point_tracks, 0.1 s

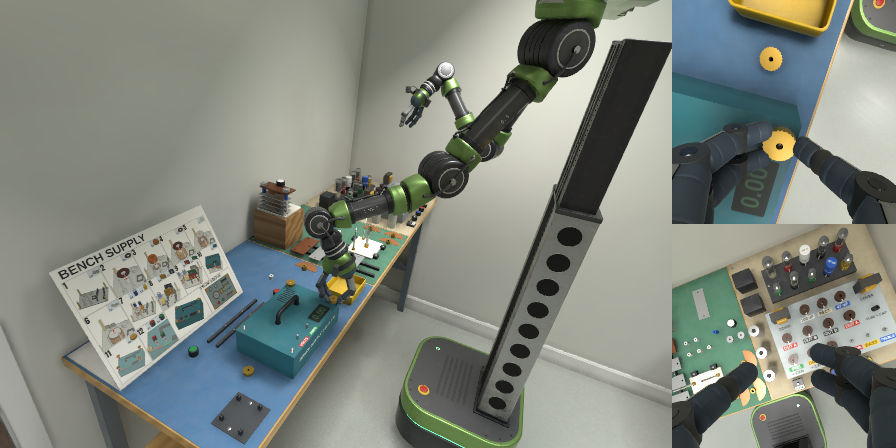R 297 -429 1567, -40 70 59, 66 -24 72, 42, tips 0 -30 145, 12 29 147, -12 29 146. L -4 206 1036, -11 87 49, 95 24 -21, 15, tips 0 15 145, 12 -17 146, -12 -17 146. Base. Camera 1556, 9 -88 -46
0: (420.1, 96.4, 1.496)
1: (401.2, 122.3, 1.545)
2: (408.7, 121.7, 1.589)
3: (0.000, -0.030, 0.145)
4: (0.012, 0.029, 0.147)
5: (-0.012, 0.029, 0.146)
10: (338.7, 261.5, 0.978)
11: (339.7, 298.1, 1.032)
12: (327.9, 294.6, 1.040)
13: (0.000, 0.015, 0.145)
14: (0.012, -0.017, 0.146)
15: (-0.012, -0.017, 0.146)
base: (0.000, 0.000, 0.000)

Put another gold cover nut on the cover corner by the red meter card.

0: (420.1, 96.4, 1.495)
1: (401.2, 122.3, 1.544)
2: (408.8, 121.7, 1.589)
10: (337.3, 261.7, 0.975)
11: (335.6, 298.9, 1.026)
12: (331.3, 294.8, 1.040)
13: (0.000, 0.006, 0.142)
14: (0.012, -0.008, 0.143)
15: (-0.012, -0.009, 0.144)
